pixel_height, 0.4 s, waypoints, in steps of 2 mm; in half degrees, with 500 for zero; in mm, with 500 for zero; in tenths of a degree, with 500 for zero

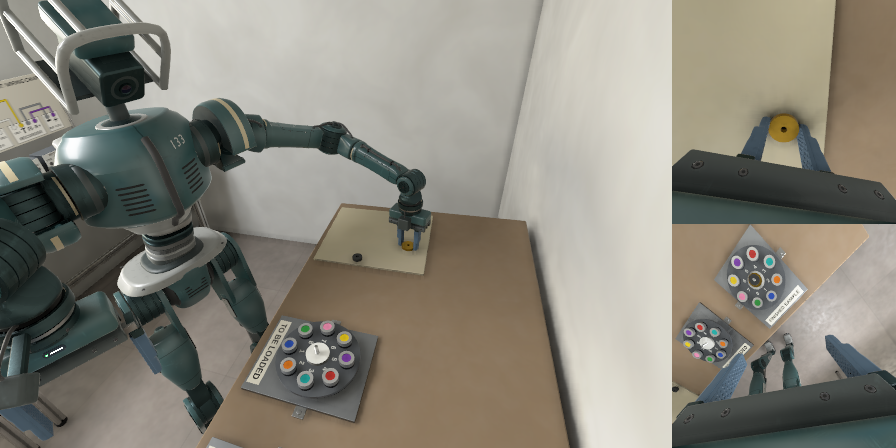R -317 377 229, 0 100 0, -78 0 -62, 110. L 164 660 834, 0 100 0, 82 0 -57, 38. Base. Camera 1542, -5 56 82, 100 9 0

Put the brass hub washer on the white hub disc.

L408240446499500499494 B500500500
